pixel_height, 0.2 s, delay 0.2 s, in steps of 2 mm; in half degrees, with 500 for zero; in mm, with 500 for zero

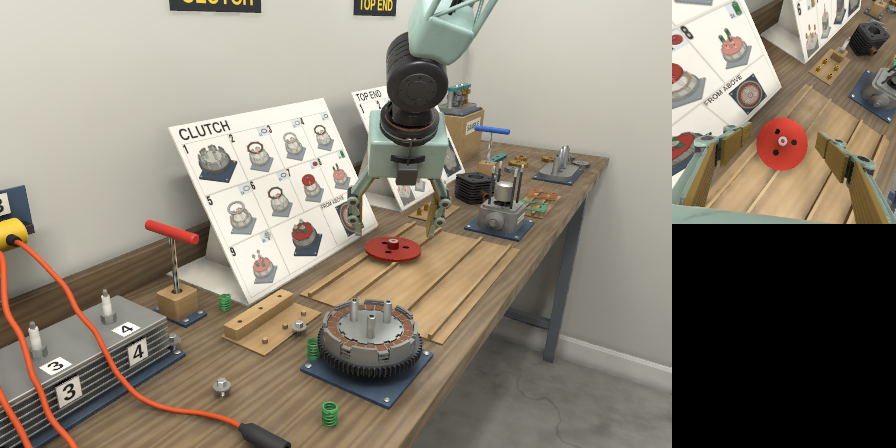R 119 366 940, 1 87 49, 100 0 -2, 123. Camera 1250, 1 36 93, 100 -2 0

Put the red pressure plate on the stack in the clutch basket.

R393231435500501500496
